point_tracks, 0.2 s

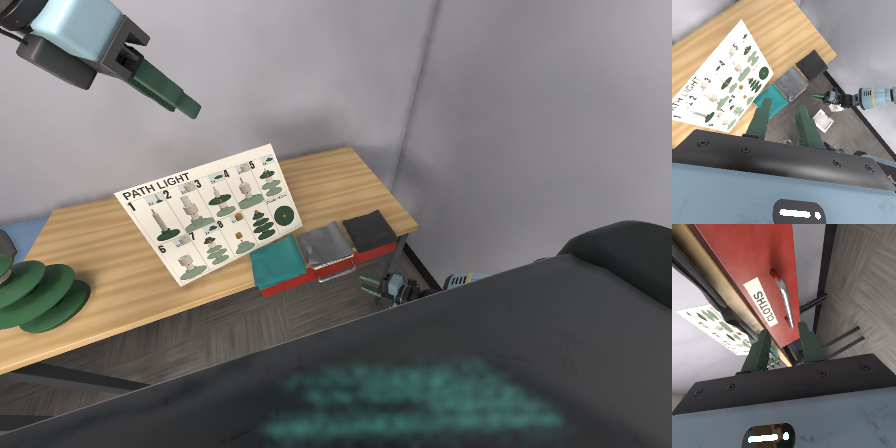R 96 193 750, -82 -19 54, 14 85 50, 39. L -206 -157 291, 28 18 94, 87 38 -32, 35. Base. Head -17 49. Camera 1433, 0 -66 -75
0: (398.7, 293.5, 0.685)
1: (363.2, 274.2, 0.735)
2: (364.5, 287.0, 0.764)
10: (32.9, -2.2, 0.178)
11: (189.9, 106.2, 0.282)
12: (163.2, 97.7, 0.300)
base: (0.000, 0.000, 0.000)
head: (-0.299, 0.849)

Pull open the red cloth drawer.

0: (391.1, 291.6, 0.698)
1: (356.7, 273.1, 0.749)
2: (358.2, 285.1, 0.777)
10: (32.8, -2.3, 0.178)
11: (189.9, 106.1, 0.282)
12: (163.1, 97.6, 0.300)
head: (-0.297, 0.847)
